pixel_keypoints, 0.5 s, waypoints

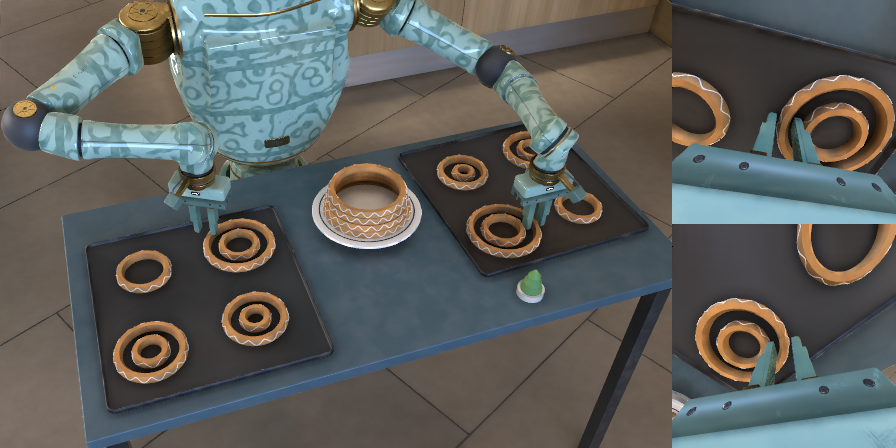R -263 5 1515, -1 74 67, -98 -14 14, 22. L 417 -7 1578, 0 74 68, -94 22 -25, 22. Base. Camera 1084, 0 -73 -68

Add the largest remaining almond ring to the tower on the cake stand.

R363433500 L706428501689497501702491500
